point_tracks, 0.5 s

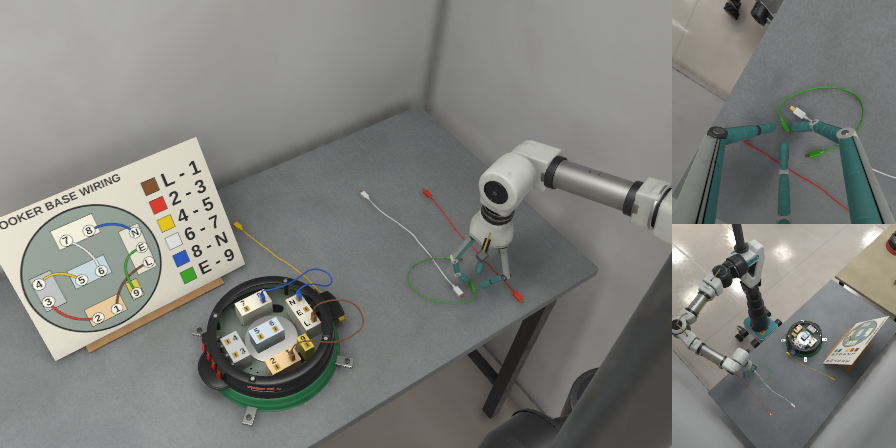R 296 112 1333, -1 64 77, -60 -62 51, 28, tips 0 -21 200, 18 10 200, -18 10 199. Base. Camera 1127, 1 -64 -77
0: (486.6, 240.9, 1.241)
1: (483.5, 283.8, 1.321)
2: (467.3, 268.8, 1.345)
3: (0.000, -0.021, 0.200)
4: (0.018, 0.010, 0.200)
5: (-0.018, 0.010, 0.199)
base: (0.000, 0.000, 0.000)

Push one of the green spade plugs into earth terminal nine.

0: (484.0, 248.4, 1.262)
1: (481.1, 290.2, 1.342)
2: (465.3, 275.4, 1.366)
3: (0.000, -0.020, 0.200)
4: (0.018, 0.010, 0.199)
